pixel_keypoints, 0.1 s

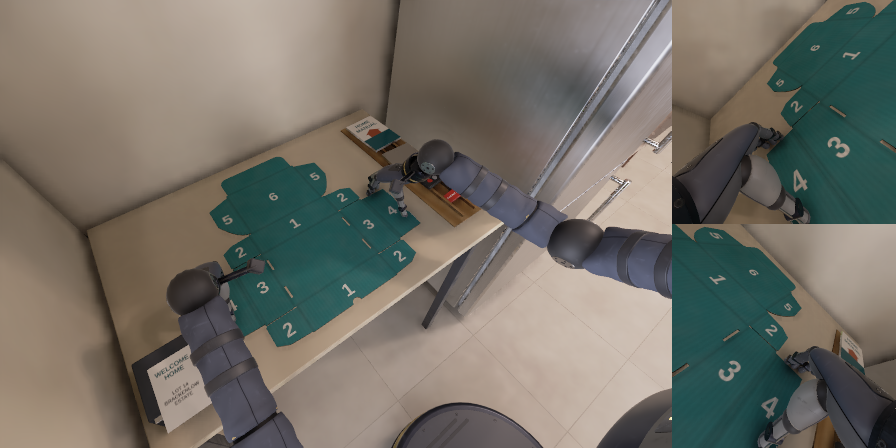R 136 -60 872, 6 64 76, -69 -53 50, 96, tips 15 -12 123, 21 106 124, 4 108 125, -13 107 122, -28 104 102. L -244 158 713, 5 65 76, 46 66 -60, 96, tips 15 12 123, 21 -106 124, 4 -108 125, -13 -107 122, -28 -104 102. Base. Camera 1474, -2 -61 -79

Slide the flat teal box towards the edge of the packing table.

R563423486576492485542459487t500500500i500499500m500498501r500500500 L379575482405655482391589485i500501500m500502500 B500500500
